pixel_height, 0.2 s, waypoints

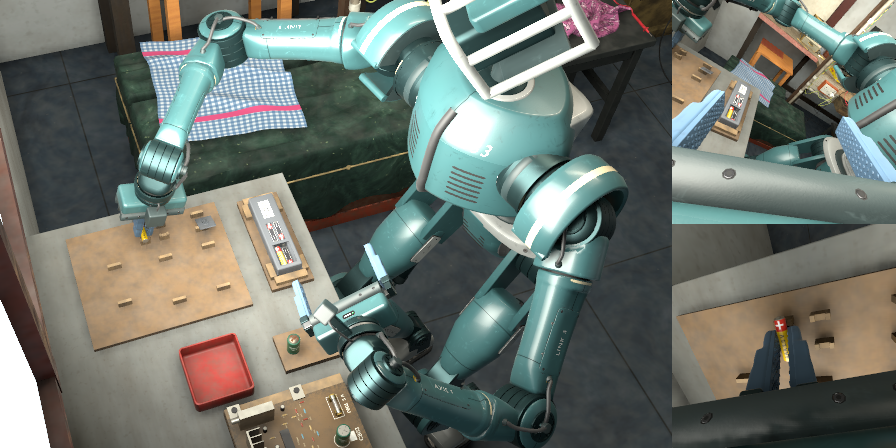R -260 1331 967, -25 97 5, 91 21 35, 10. L 74 1111 742, -25 20 95, 86 -40 31, 110. Base. Camera 1358, 5 80 60, 100 -7 0

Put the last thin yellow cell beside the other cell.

R142228027500500500497 L334271247 B500500500
